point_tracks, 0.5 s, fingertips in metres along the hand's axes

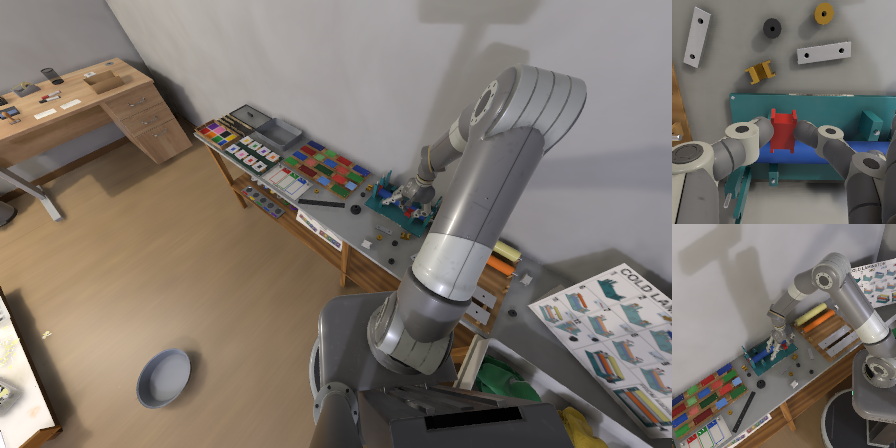R 308 -55 935, 0 54 84, -76 -55 35, 17, tips 0 -22 175, 30 107 171, 0 18 177, -30 95 176. Base. Camera 896, 0 -54 -84
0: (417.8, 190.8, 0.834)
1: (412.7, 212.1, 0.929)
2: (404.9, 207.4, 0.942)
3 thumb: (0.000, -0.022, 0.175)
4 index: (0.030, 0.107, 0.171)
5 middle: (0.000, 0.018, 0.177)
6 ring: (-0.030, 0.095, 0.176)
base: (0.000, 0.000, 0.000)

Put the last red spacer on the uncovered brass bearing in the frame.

0: (446.8, 181.1, 0.824)
1: (437.1, 202.8, 0.921)
2: (432.1, 200.1, 0.929)
3 thumb: (0.000, 0.001, 0.165)
4 index: (0.030, 0.108, 0.170)
5 middle: (0.000, -0.017, 0.159)
